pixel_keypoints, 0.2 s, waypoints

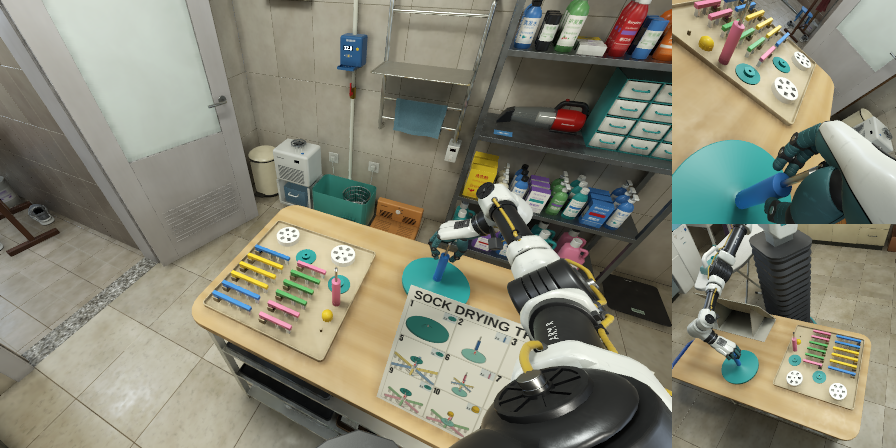R 317 94 862, 0 74 67, -91 -29 31, 27, tips 15 26 124, 24 68 125, 6 68 125, -10 40 66, -21 40 60. Base. Head -30 42. Camera 790, 0 -74 -67

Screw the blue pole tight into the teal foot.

R618501501613549503600543499t500505500i500496500m501495500r500500500l500500500 B500500500
